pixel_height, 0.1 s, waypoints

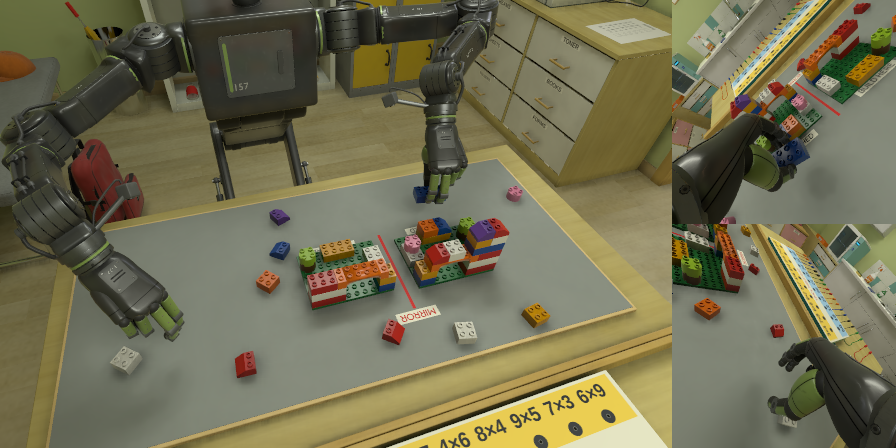R -278 594 366, -1 100 2, 85 1 -52, 48, tips 15 15 124, 23 79 126, 6 78 126, -10 40 66, -21 39 59. L 205 590 678, 0 100 0, -13 0 99, 25, tips 15 -28 124, 24 -68 125, 7 -69 125, -10 -41 57, -21 -40 52. Base. Camera 673, 1 71 70, 100 -1 0

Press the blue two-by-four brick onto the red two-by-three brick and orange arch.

R120341066500485501501t500500501i500501500m500500500r500501499l500500500 L409197112500502500486t505463483i498522493m499520492r500500499l500500500 B500500500
